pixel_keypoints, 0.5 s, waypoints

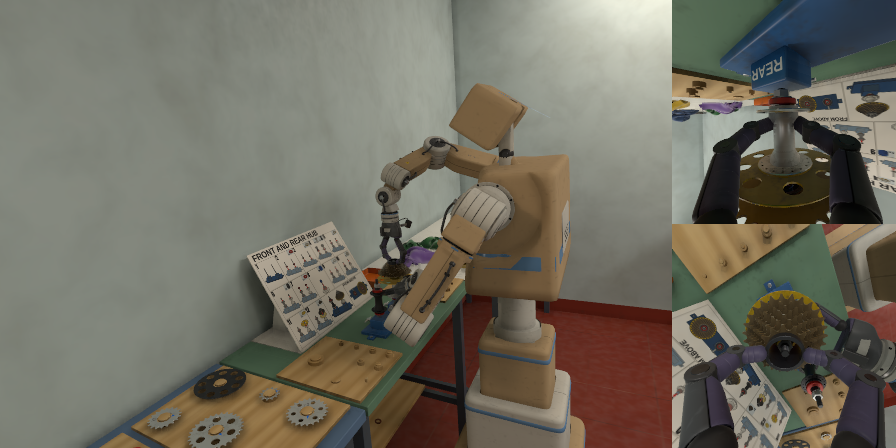R 199 134 1420, 11 97 20, 46 13 -88, 37, tips 0 -26 130, 0 28 130. L 210 232 1433, -22 26 94, -95 16 -26, 18, tips 0 17 145, 0 -17 146. Base. Camera 1426, -11 -97 -20

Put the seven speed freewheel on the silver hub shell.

R554511502554560497560564506t500513493i500478489 L572592500556599501562597499t500471484i500543472
